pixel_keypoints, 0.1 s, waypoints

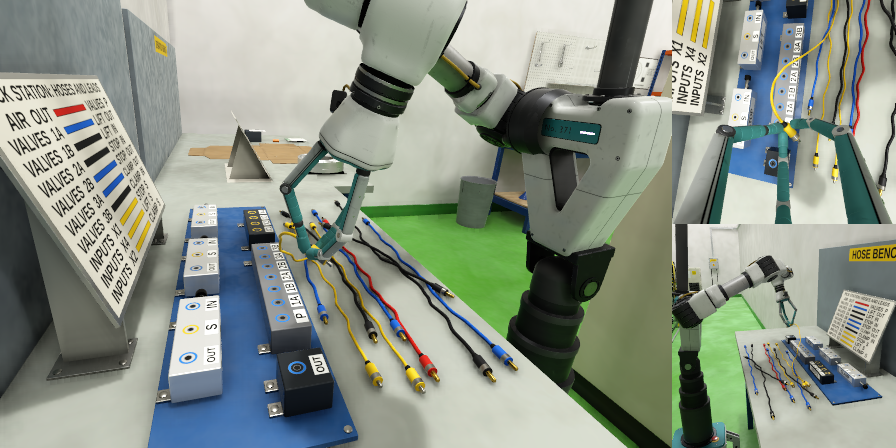R -32 33 483, -35 76 54, 92 39 5, 7, tips 0 -7 197, 14 8 201, -5 1 197. Base. Camera 354, 6 -94 -35

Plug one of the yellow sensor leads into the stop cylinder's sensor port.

R498442479441532476455544486t500511496i476484489m515494493 B500500500
